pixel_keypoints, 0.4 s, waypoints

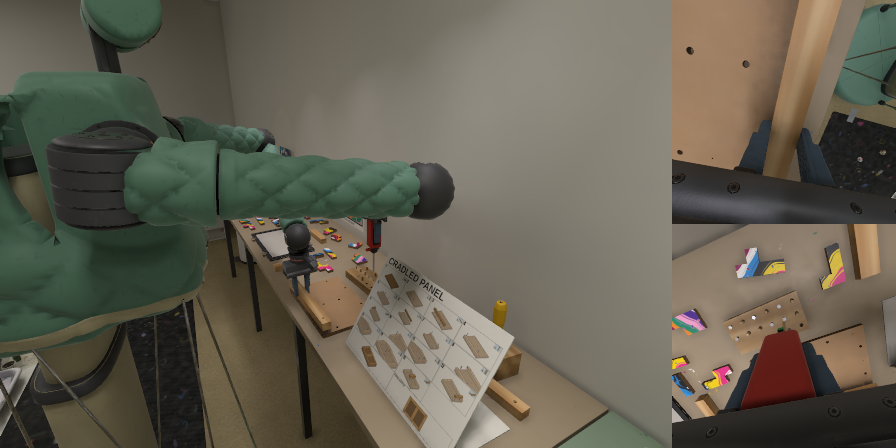R 136 46 1271, 3 93 36, 33 33 -89, 42. L -121 237 1250, 3 94 35, -90 18 -40, 30. Base. Camera 1515, -3 -93 -36

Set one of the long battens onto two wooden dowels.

R537482509533525505539533513 L463553500460601502471596499 B500500500
